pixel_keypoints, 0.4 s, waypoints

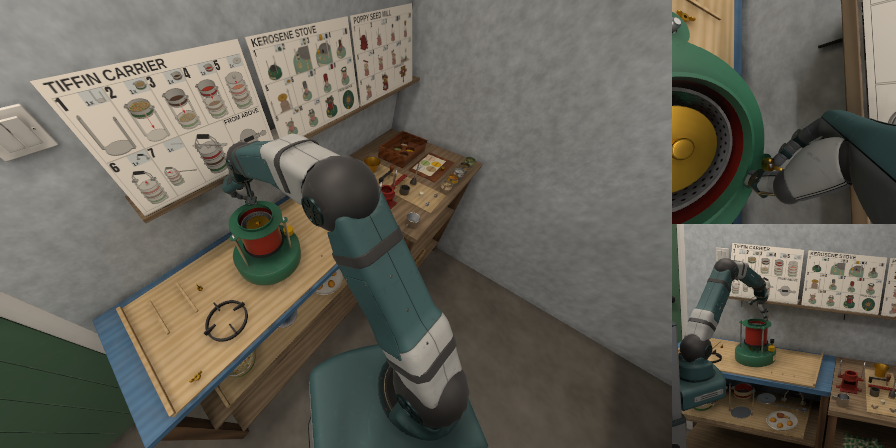R -281 -94 785, 22 22 95, -97 -1 23, 12, tips 39 28 124, 21 68 126, 6 43 74. Base. Camera 774, 0 -66 -75

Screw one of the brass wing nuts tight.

R386426508415452505409452502t501518496i501487496m500501500 B500500499
